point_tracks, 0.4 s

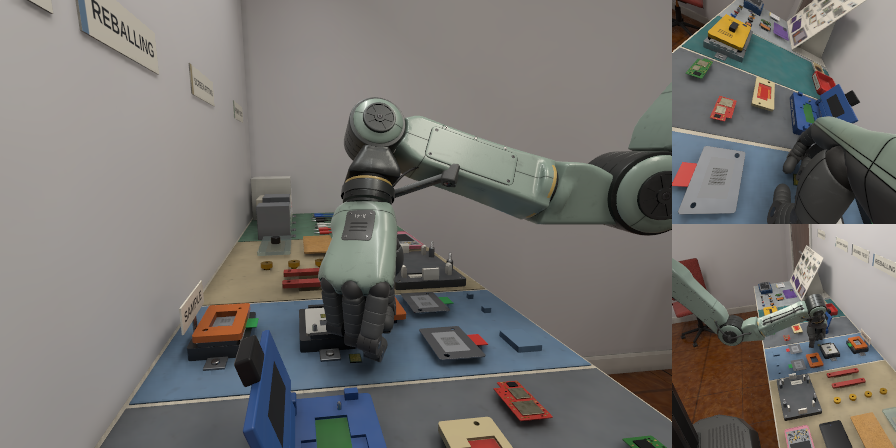R 53 139 417, 12 94 31, -33 34 -88, 7, tips 22 37 129, 24 75 131, 8 52 89, -14 49 80. Base. Camera 234, -2 -98 -20
0: (370.9, 247.3, 0.379)
1: (381.9, 333.5, 0.429)
2: (376.8, 348.1, 0.405)
3: (0.022, 0.037, 0.129)
4: (0.024, 0.075, 0.131)
5: (0.008, 0.052, 0.089)
6: (-0.014, 0.049, 0.080)
base: (0.000, 0.000, 0.000)

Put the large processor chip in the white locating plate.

0: (364.9, 243.4, 0.377)
1: (373.4, 335.7, 0.419)
2: (373.1, 349.5, 0.393)
3: (0.023, 0.037, 0.129)
6: (-0.014, 0.049, 0.079)
